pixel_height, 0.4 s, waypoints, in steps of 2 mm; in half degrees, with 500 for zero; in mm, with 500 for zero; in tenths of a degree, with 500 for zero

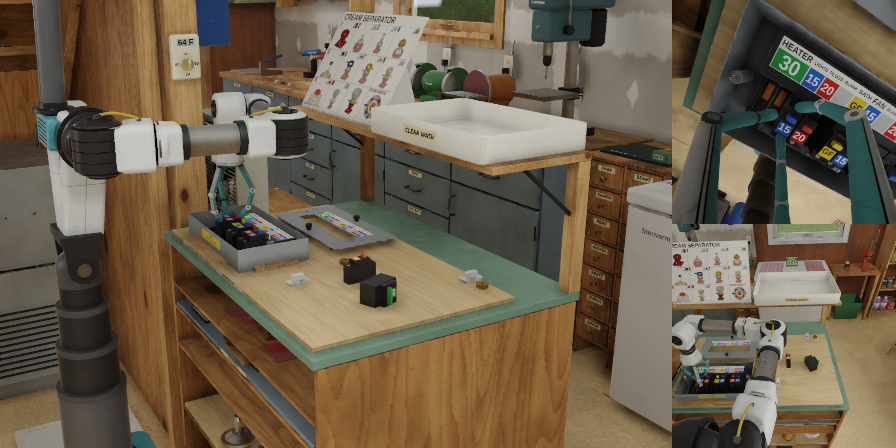R -293 608 2035, -5 100 6, 48 8 -87, 35, tips 0 -17 197, 26 9 199, -26 9 198. Base. Camera 1558, 0 30 95, 100 1 0

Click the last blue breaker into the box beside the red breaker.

R228220468500500500486t500500500i486498497m514498497 B500501500
